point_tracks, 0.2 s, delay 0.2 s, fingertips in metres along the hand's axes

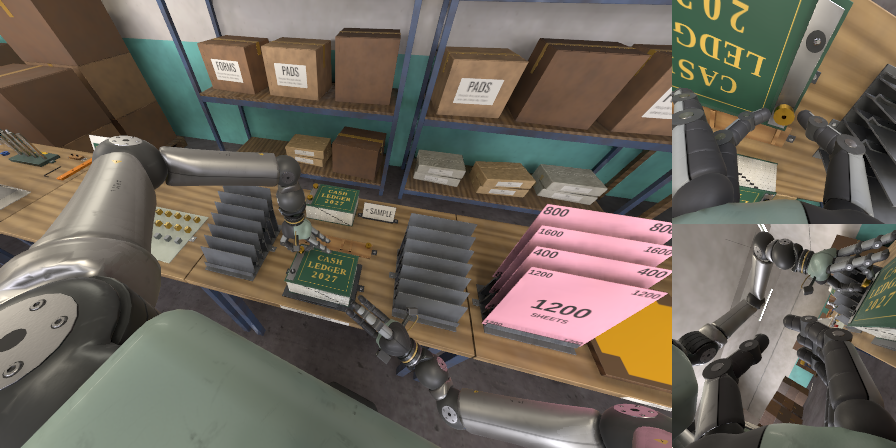R 57 211 559, -76 -65 3, -12 18 98, 32, tips 0 -27 146, 23 9 146, 0 23 147, -23 23 147. L -122 83 774, 0 67 75, -100 4 -4, 31, tips 0 25 145, 23 -97 134, 0 -23 146, -23 -95 136. Base. Camera 750, 0 -66 -75
0: (394.8, 339.2, 0.556)
1: (360.2, 309.6, 0.533)
2: (355.6, 305.6, 0.585)
3 thumb: (0.000, -0.027, 0.146)
4 index: (0.023, 0.009, 0.146)
5 middle: (0.000, 0.023, 0.147)
6 ring: (-0.023, 0.023, 0.147)
10: (295.2, 224.2, 0.684)
11: (292.3, 247.5, 0.773)
12: (307.0, 246.8, 0.775)
13 thumb: (0.000, 0.025, 0.145)
14 index: (0.023, -0.097, 0.134)
15 middle: (0.000, -0.023, 0.146)
16 ring: (-0.023, -0.095, 0.136)
base: (0.000, 0.000, 0.000)

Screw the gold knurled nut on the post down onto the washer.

0: (394.7, 339.2, 0.556)
1: (360.1, 309.6, 0.534)
2: (355.6, 305.6, 0.584)
4 index: (0.023, 0.008, 0.146)
5 middle: (0.000, 0.023, 0.146)
10: (295.1, 224.3, 0.684)
11: (294.3, 252.0, 0.761)
12: (304.7, 242.6, 0.787)
14 index: (0.023, -0.102, 0.129)
15 middle: (0.000, -0.024, 0.146)
16 ring: (-0.023, -0.103, 0.129)
